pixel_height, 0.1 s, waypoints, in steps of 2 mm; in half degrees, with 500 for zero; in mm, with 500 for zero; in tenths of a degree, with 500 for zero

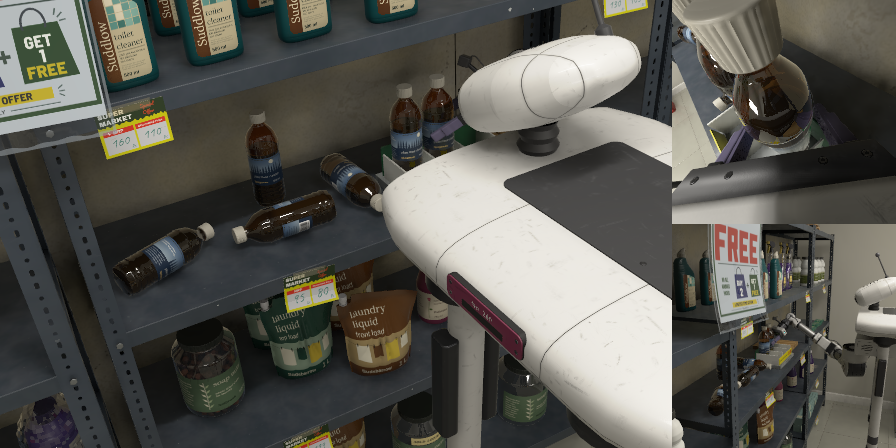R 154 767 1562, -81 57 9, 11 -1 99, 81. Base. Camera 1881, -5 54 84, 100 10 0

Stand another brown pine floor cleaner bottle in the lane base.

R436125557500500500500 B500500500
